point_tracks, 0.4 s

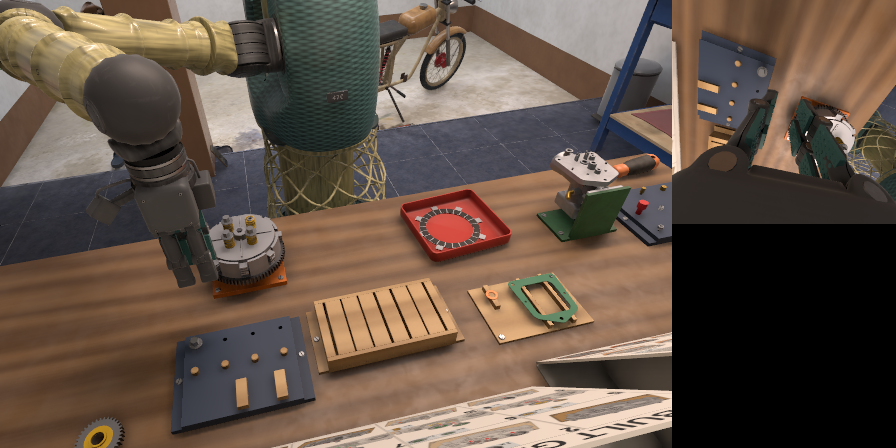R -190 51 573, 5 75 66, -27 -62 74, 28. Base. Camera 529, -4 -76 -65
0: (167.2, 189.4, 0.494)
1: (194.8, 273.7, 0.555)
2: (194.0, 249.2, 0.590)
base: (0.000, 0.000, 0.000)

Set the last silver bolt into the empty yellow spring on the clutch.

0: (154.0, 210.8, 0.474)
1: (197.4, 288.8, 0.543)
2: (170.9, 275.7, 0.562)
